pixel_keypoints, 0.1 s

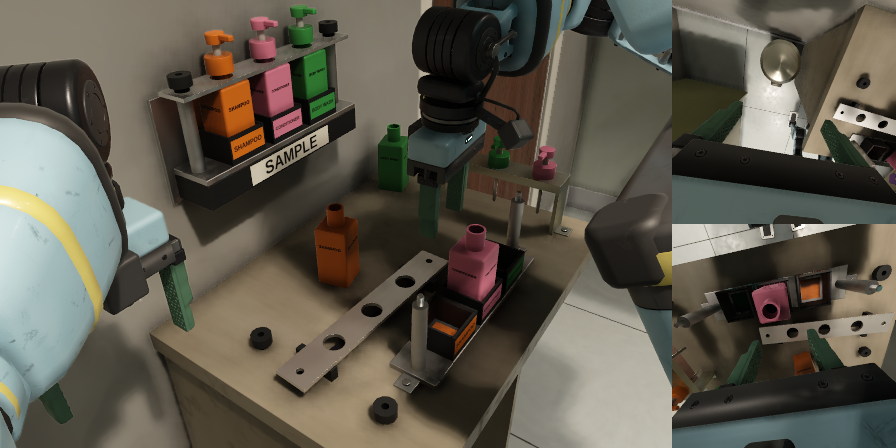R 132 -13 692, 3 84 54, -57 46 -68, 63. L -176 110 461, 6 84 54, 61 -46 65, 110. Base. Camera 1309, -6 -84 -54

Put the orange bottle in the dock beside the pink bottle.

R571335525577445526550488524 L246518501 B500500500
